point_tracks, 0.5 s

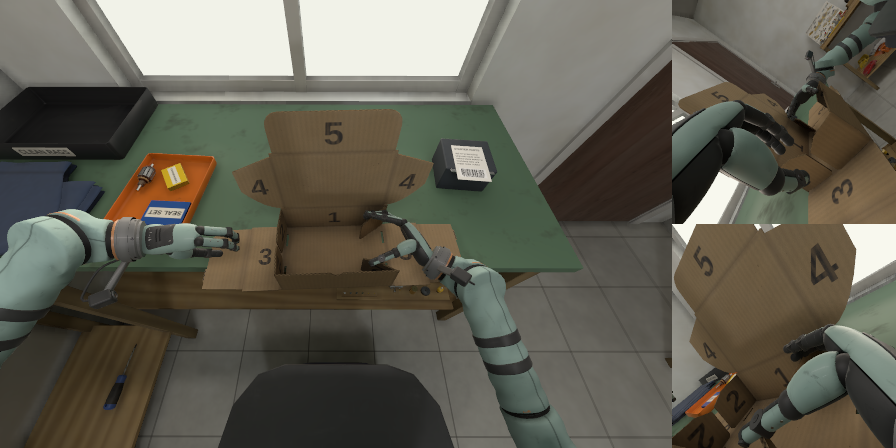R 69 26 479, -100 7 6, -4 -91 41, 81, tips 14 -11 103, 18 89 104, 3 89 105. L -197 44 435, 48 26 84, -85 38 37, 30, tips 12 -18 105, 18 -60 105, 3 -60 106. Base. Head 0 45. Camera 1263, 0 -52 -85
0: (433.3, 232.6, 0.472)
1: (373.0, 261.7, 0.458)
2: (368.1, 213.4, 0.499)
3: (0.014, -0.011, 0.103)
4: (0.018, 0.089, 0.104)
5: (0.003, 0.089, 0.105)
10: (148.0, 232.8, 0.335)
11: (214.4, 252.8, 0.444)
12: (233.5, 243.3, 0.426)
13: (0.012, -0.018, 0.105)
14: (0.018, -0.060, 0.105)
15: (0.003, -0.060, 0.106)
base: (0.000, 0.000, 0.000)
head: (0.000, 0.788)

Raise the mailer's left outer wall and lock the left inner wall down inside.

0: (432.2, 233.5, 0.476)
1: (372.6, 262.7, 0.463)
2: (367.6, 214.5, 0.503)
3: (0.003, -0.015, 0.099)
4: (0.018, 0.089, 0.105)
5: (0.001, 0.087, 0.106)
10: (112.0, 309.7, 0.356)
11: (193.7, 306.7, 0.459)
12: (204.9, 293.6, 0.438)
13: (0.013, -0.018, 0.105)
